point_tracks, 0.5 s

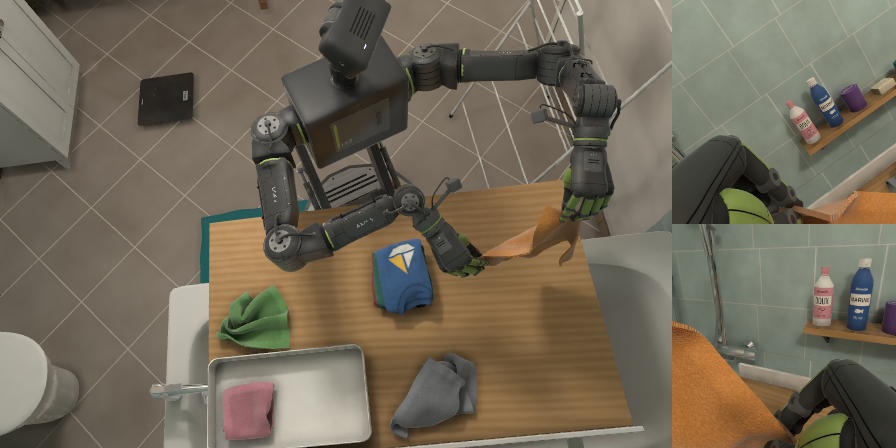R 328 85 1183, 75 33 57, 12 78 -61, 0, tips 16 37 125, 22 51 126, 8 50 126, -13 47 122, -28 49 109. L 463 -19 1048, -3 74 67, 8 -66 74, 0, tips 17 -43 124, 22 -52 126, 3 -45 125, -13 -47 122, -27 -49 109. Base. Camera 2248, -11 -37 -92
0: (446.7, 244.5, 1.114)
1: (478.7, 256.9, 1.189)
2: (481.3, 264.3, 1.176)
3: (0.016, 0.037, 0.125)
4: (0.022, 0.051, 0.126)
5: (0.008, 0.050, 0.126)
6: (-0.013, 0.047, 0.122)
7: (-0.028, 0.049, 0.109)
10: (587.0, 164.7, 0.968)
11: (565.0, 210.5, 1.056)
12: (567.4, 217.0, 1.041)
13: (0.017, -0.043, 0.124)
14: (0.022, -0.052, 0.126)
15: (0.003, -0.045, 0.125)
16: (-0.013, -0.047, 0.122)
17: (-0.027, -0.049, 0.109)
base: (0.000, 0.000, 0.000)

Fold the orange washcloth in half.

0: (446.8, 225.5, 1.076)
1: (471.2, 245.5, 1.161)
2: (474.5, 252.4, 1.148)
3: (0.021, 0.076, 0.103)
4: (0.019, 0.029, 0.115)
5: (0.005, 0.037, 0.119)
6: (-0.013, 0.046, 0.122)
10: (599.8, 167.4, 0.977)
11: (571.3, 209.6, 1.069)
12: (572.8, 216.3, 1.055)
13: (0.021, -0.078, 0.102)
14: (0.018, -0.026, 0.113)
15: (0.005, -0.036, 0.119)
